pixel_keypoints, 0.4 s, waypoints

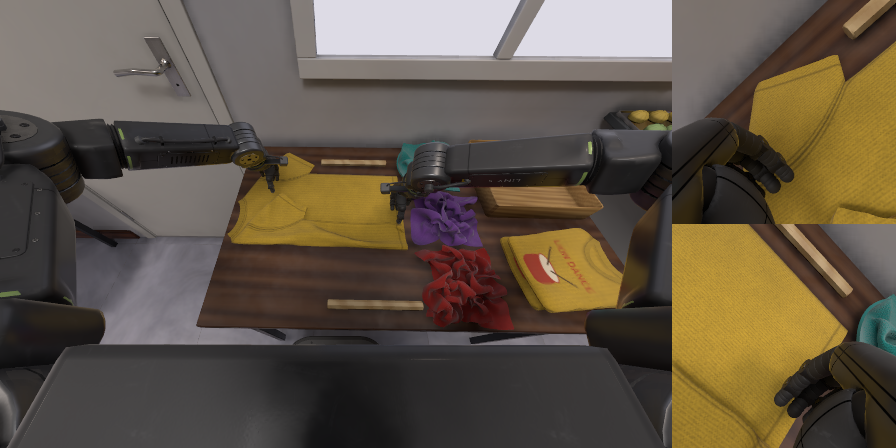R 161 -29 593, 1 76 65, -1 -65 76, 42, tips 12 12 105, 17 67 106, 3 67 105, -11 67 102, -23 69 92. L -186 -122 670, 0 67 74, 2 74 -67, 42, tips 13 -12 105, 18 -67 106, 3 -67 105, -10 -67 102, -23 -69 92. Base. Head 0 58. Camera 1313, 0 -53 -85

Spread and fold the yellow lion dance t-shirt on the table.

R568420500562494495557471505t500500500i500500500m500500500r500500500l500500500 L427378495435446491439425500t500500500i500500500m500499500l500500500 B500500500 E500500
